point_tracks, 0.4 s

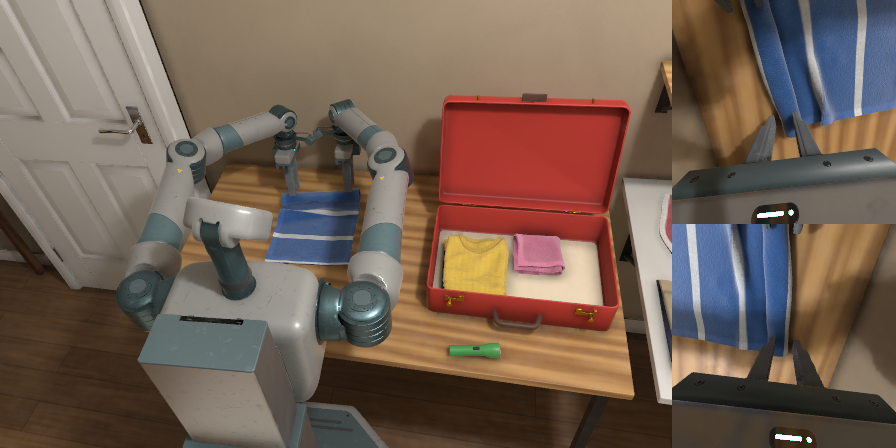R 44 -130 1851, 9 77 63, 18 -64 75, 32. L -138 -117 1870, 9 77 63, -19 63 -75, 32. Base. Camera 2050, -11 -69 -72
0: (345.6, 151.8, 1.775)
1: (347.1, 187.8, 1.832)
2: (349.7, 178.5, 1.870)
10: (287.7, 156.7, 1.794)
11: (291.0, 192.2, 1.850)
12: (294.8, 183.0, 1.889)
base: (0.000, 0.000, 0.000)

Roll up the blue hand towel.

0: (346.2, 154.7, 1.795)
1: (347.5, 191.1, 1.845)
2: (350.2, 182.5, 1.885)
10: (289.5, 159.6, 1.813)
11: (291.9, 195.5, 1.863)
12: (295.8, 187.0, 1.903)
